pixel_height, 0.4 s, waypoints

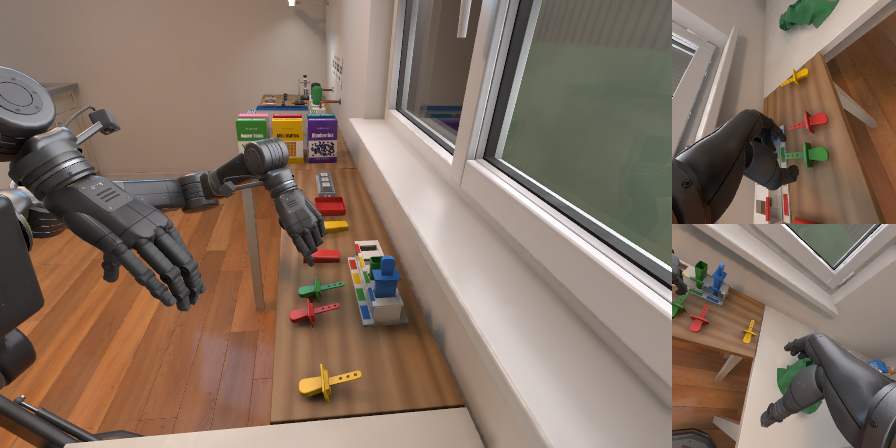R -221 277 344, 0 100 0, 98 0 -21, 96, tips 15 -12 123, 21 106 124, 4 106 125, -13 107 122, -28 104 102. L -58 427 629, 24 96 12, -45 0 89, 26, tips 15 -18 124, 15 -75 125, 7 -43 74, -10 -40 67, -21 -40 59. Camera 539, 1 49 87, 100 -2 0

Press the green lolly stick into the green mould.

R151280262500500500500 L301270069512538463499i500500500m500500500r499500499l500500500
